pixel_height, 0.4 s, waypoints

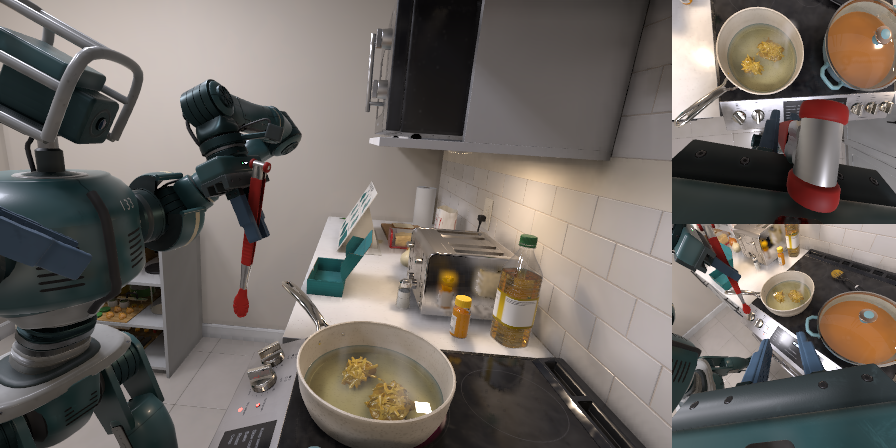R -210 101 259, 55 61 57, 73 -1 -68, 36. L -115 152 527, 40 90 -15, -33 -1 -94, 13. Base. Camera 470, 1 24 97, 100 -6 0

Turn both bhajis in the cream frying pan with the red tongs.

R060252369 L257231319500500500495 B500500500
